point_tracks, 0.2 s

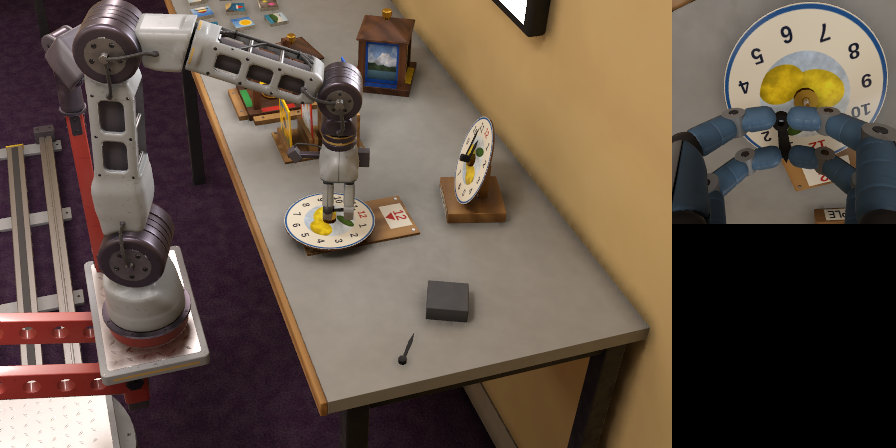R 5 -23 1734, -1 78 62, 2 -62 78, 8, tips 19 -13 131, 18 10 131, -18 11 131, -18 -10 131. Camera 1132, 1 -78 -63
0: (338.3, 155.6, 1.660)
1: (337.4, 214.8, 1.723)
2: (337.7, 205.5, 1.745)
3: (0.019, -0.013, 0.131)
4: (0.018, 0.010, 0.131)
5: (-0.018, 0.011, 0.131)
6: (-0.018, -0.010, 0.131)

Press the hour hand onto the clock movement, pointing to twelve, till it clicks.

0: (338.4, 152.3, 1.671)
1: (338.9, 209.9, 1.738)
2: (336.7, 203.4, 1.753)
3: (0.019, -0.006, 0.126)
4: (0.018, -0.002, 0.123)
5: (-0.018, -0.004, 0.121)
6: (-0.018, 0.004, 0.122)
